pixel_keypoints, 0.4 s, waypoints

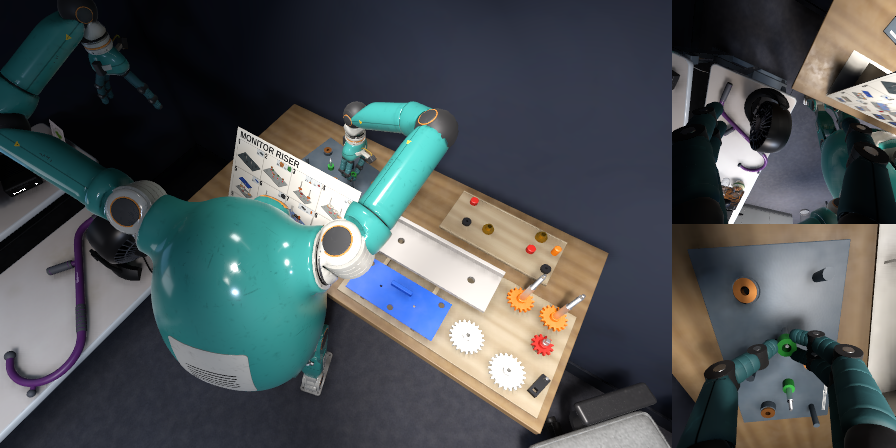R 59 -165 1255, 1 58 81, -71 58 -40, 11, tips 0 -14 145, 12 14 146, -12 14 146. L -536 -325 1007, 3 54 84, 97 19 -16, 126, tips 0 75 145, 12 -74 147, -12 -74 147. Base. Camera 1876, -3 -54 -84

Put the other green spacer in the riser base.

R518384503519422501515427505t500505498i500497499m500495498 L272252500 B500500500
